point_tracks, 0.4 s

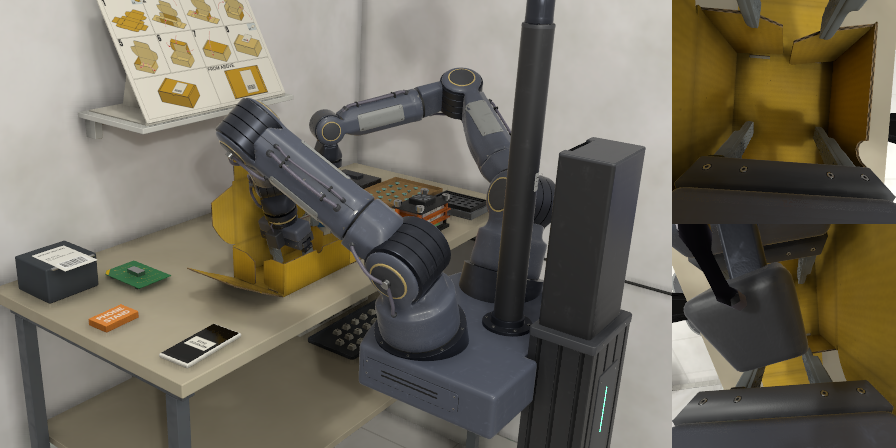R -26 -1 1888, -3 94 35, -74 -25 62, 51. L -91 90 1829, 17 81 56, 78 24 -58, 86. Base. Camera 1604, 2 -94 -35
0: (324.9, 171.9, 1.847)
1: (335.2, 226.7, 1.866)
2: (312.3, 218.8, 1.910)
10: (282.1, 219.5, 1.762)
11: (312.1, 270.5, 1.798)
12: (275.7, 257.6, 1.860)
base: (0.000, 0.000, 0.000)

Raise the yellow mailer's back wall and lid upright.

0: (324.7, 174.3, 1.849)
1: (335.3, 229.0, 1.869)
2: (312.1, 221.0, 1.914)
10: (282.1, 220.4, 1.763)
11: (304.3, 269.4, 1.810)
12: (281.6, 261.2, 1.848)
